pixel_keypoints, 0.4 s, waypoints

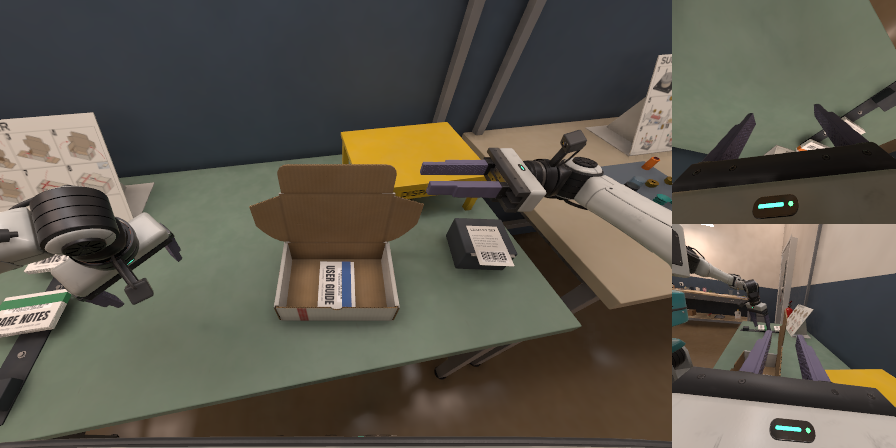R 174 -84 472, -100 -1 0, 1 -75 66, 45. L -367 102 503, -33 41 85, -58 63 -52, 110. Base. Head 0 50. Camera 577, 0 -64 -76

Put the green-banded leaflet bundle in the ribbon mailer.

R659430500 L205547508202638465261546497 B500500500 E500500
